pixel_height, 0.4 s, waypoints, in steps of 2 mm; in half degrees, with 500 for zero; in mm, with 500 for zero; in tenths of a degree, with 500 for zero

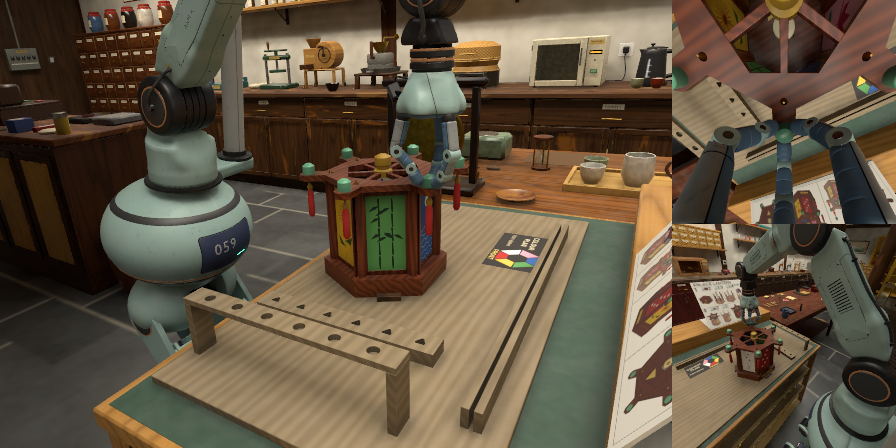R 126 191 676, -1 100 0, 100 1 -5, 18, tips 0 -16 146, 15 9 146, -15 9 146. Base. Camera 1212, -2 36 93, 100 6 0

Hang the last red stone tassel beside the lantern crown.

R428162521500500498543t500478500i520511500m481511500 B499500501
